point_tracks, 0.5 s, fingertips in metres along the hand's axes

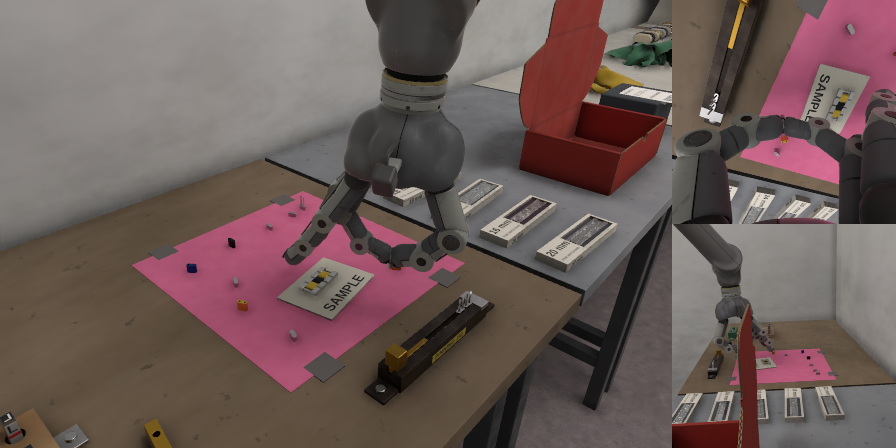R 59 39 580, -6 86 51, -93 -23 28, 0, tips 0 -13 158, 30 102 174, 0 8 160, -30 96 176. Base. Camera 379, 0 -87 -49
0: (402.7, 157.7, 0.518)
1: (397.8, 260.5, 0.577)
2: (380.3, 256.0, 0.582)
3 thumb: (0.000, -0.013, 0.158)
4 index: (0.030, 0.102, 0.174)
5 middle: (0.000, 0.008, 0.160)
6 ring: (-0.030, 0.096, 0.176)
base: (0.000, 0.000, 0.000)

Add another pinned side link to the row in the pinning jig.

0: (472.0, 186.6, 0.477)
1: (460.1, 294.9, 0.535)
2: (443.5, 286.0, 0.546)
3 thumb: (0.000, -0.008, 0.156)
4 index: (0.030, 0.108, 0.170)
5 middle: (0.000, 0.001, 0.156)
6 ring: (-0.030, 0.095, 0.176)
